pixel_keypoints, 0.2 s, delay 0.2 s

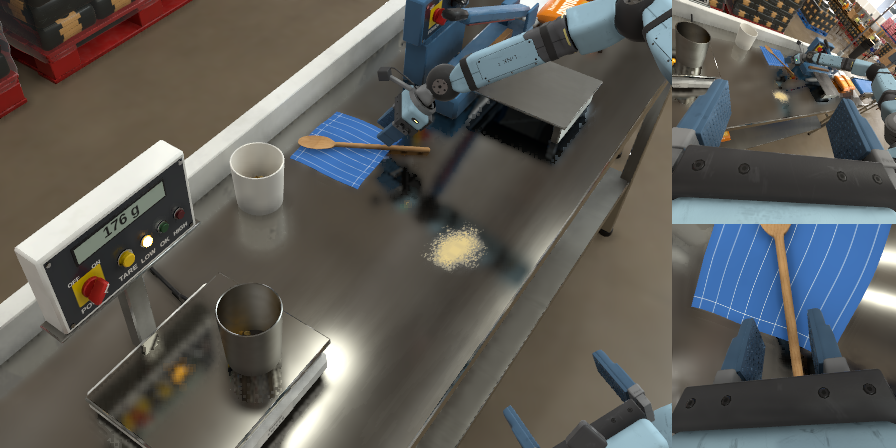R 112 -206 1670, -66 51 55, 6 -70 72, 44. L 225 172 754, -36 -59 72, 84 -54 -1, 94. Camera 2040, 2 -68 -73

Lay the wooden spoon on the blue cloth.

R609282453567351451567318458 L802886499
